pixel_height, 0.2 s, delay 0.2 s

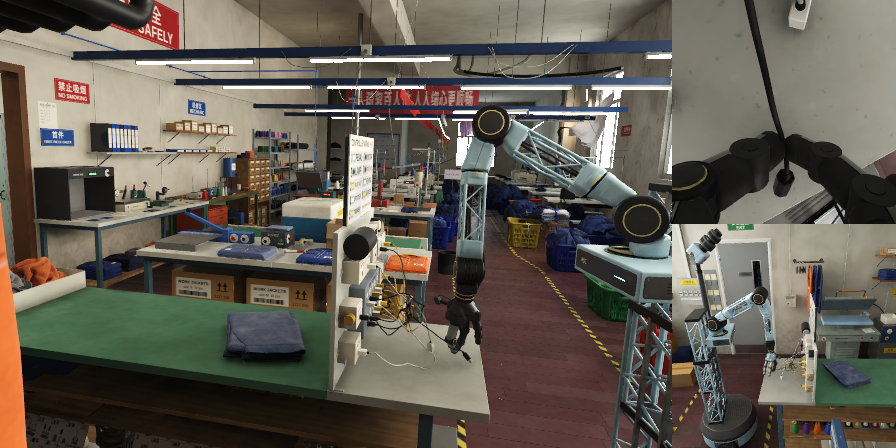R 423 641 1525, -2 98 17, 70 -11 71, 0, tips 0 -10 176, 30 95 176, 0 8 179, -30 95 176. Base. Camera 702, 0 15 99, 100 -3 0

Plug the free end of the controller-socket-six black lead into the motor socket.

R459345063500496499500t500519491i500500500m500471485r500500500 B500500500
